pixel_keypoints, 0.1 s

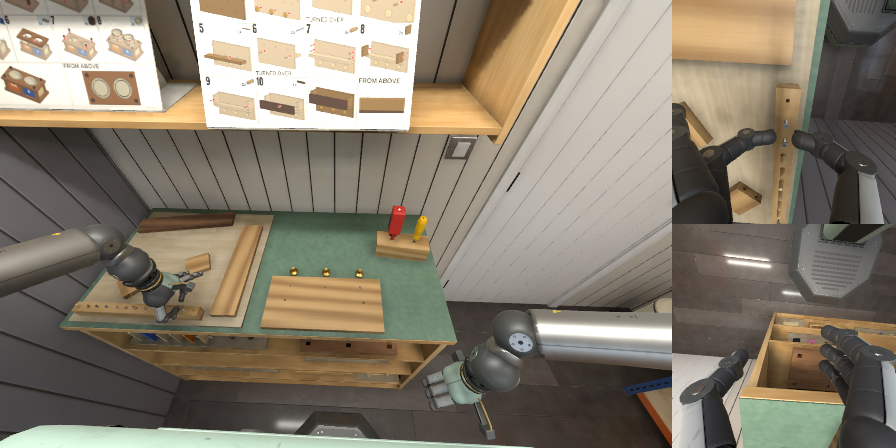R 288 421 616, 0 69 73, -99 10 -10, 83, tips 0 -51 145, 23 50 147, 0 50 146, -23 50 147. L -466 244 731, 2 66 75, -5 75 -66, 15, tips 0 17 129, 23 -103 129, 0 -16 131, -23 -103 129. Base. Head 2 47. Camera 1642, 0 -68 -73

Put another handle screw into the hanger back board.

R631731501632742501592752500t500500500i500500500m500500500r500500500 L322593506342630505347613505t500500500i500501500m500500500r500500500 B500500500 E499500
